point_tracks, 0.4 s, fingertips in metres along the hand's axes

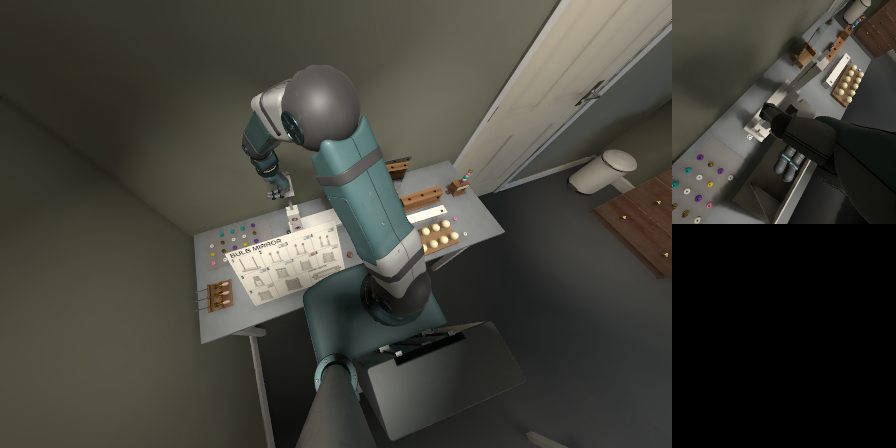R -234 -98 789, -56 54 63, 79 10 61, 0, tips 81 72 74, 20 41 113, 5 40 110. Base. Head -18 62. Camera 1028, 0 -47 -88
0: (282.6, 171.8, 0.714)
1: (265.8, 194.7, 0.783)
2: (271.3, 195.7, 0.795)
3 thumb: (0.081, 0.072, 0.074)
4 index: (0.020, 0.041, 0.113)
5 middle: (0.005, 0.040, 0.110)
base: (0.000, 0.000, 0.000)
head: (-0.312, 1.082)

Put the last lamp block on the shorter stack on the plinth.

0: (283.5, 174.1, 0.724)
1: (266.8, 196.5, 0.793)
2: (272.3, 197.4, 0.805)
3 thumb: (0.055, 0.084, 0.072)
4 index: (0.020, 0.040, 0.112)
